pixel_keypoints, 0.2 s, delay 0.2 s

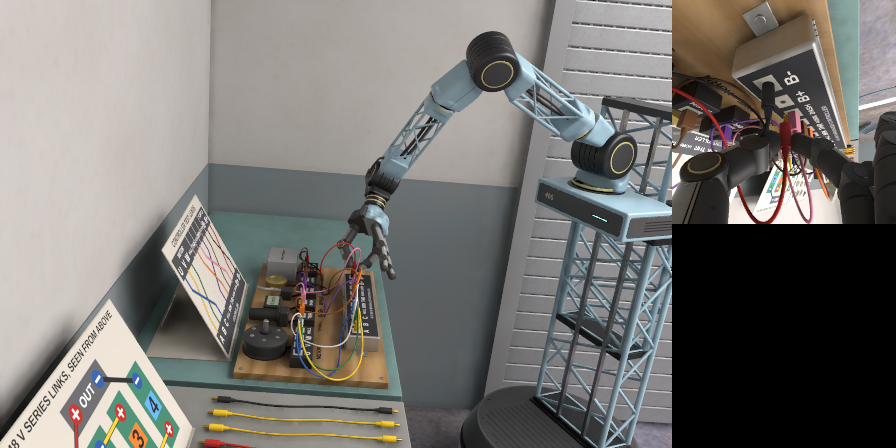R 53 109 1794, -31 88 -37, 90 14 -42, 6, tips 0 -14 175, 30 103 173, 0 15 177, -30 98 176. Base. Camera 1612, 8 -94 -32

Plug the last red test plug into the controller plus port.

R530503501515559500520560502t500521489i500506496m500467482r500500500 B500500500
